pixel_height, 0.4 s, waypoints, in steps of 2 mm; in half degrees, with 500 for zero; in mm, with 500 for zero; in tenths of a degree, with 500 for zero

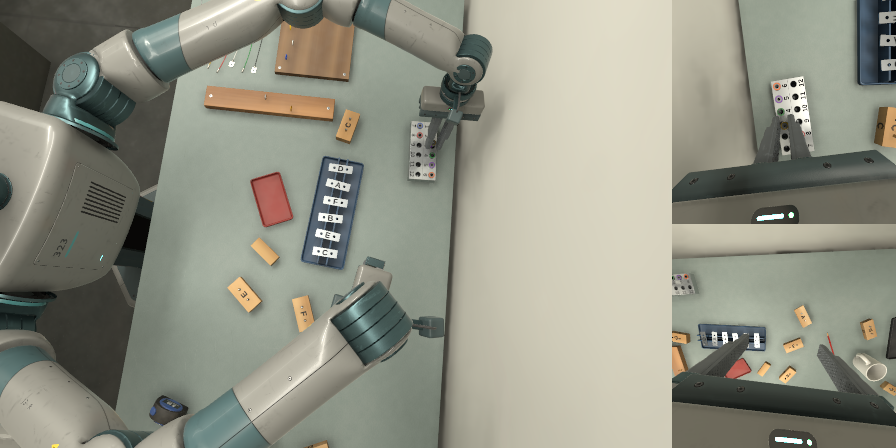R 43 695 -36, 0 100 0, -29 0 -96, 128. L 254 922 355, -2 97 -26, -100 0 9, 15. Base. Camera 1779, 1 99 16, 100 -1 0

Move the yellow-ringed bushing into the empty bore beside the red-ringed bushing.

R355308542500500500500 L422141429500500501494 B500500500
